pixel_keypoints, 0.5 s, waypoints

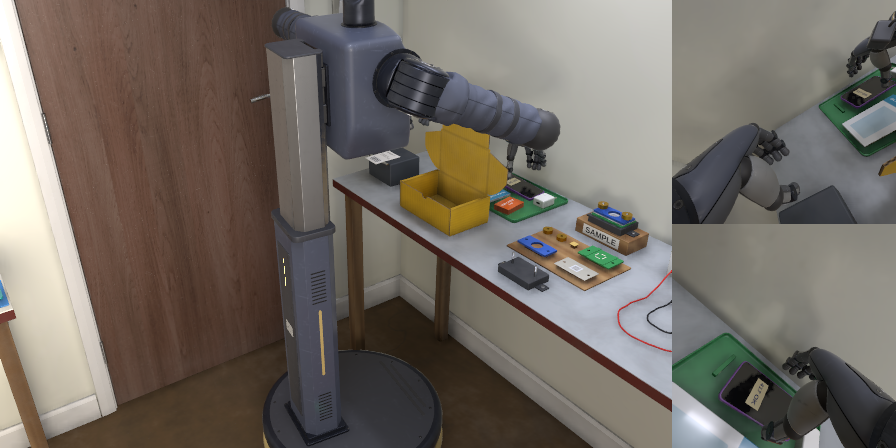R 538 -159 1999, 6 87 48, 79 -33 51, 83, tips 15 -2 124, 21 95 125, 4 96 125, -12 96 122, -28 97 106. L 254 -309 2102, 10 92 37, -85 28 -45, 40, tips 15 -19 124, 21 -74 125, 4 -74 125, -12 -75 122, -28 -77 109. Base. Camera 911, -4 -88 -48

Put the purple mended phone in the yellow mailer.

R683382512667447511692430512t500500501m500500500r500500500 L579290500574352501588346499t500500499i500500500m500500499r500500500l500500500 B500500500
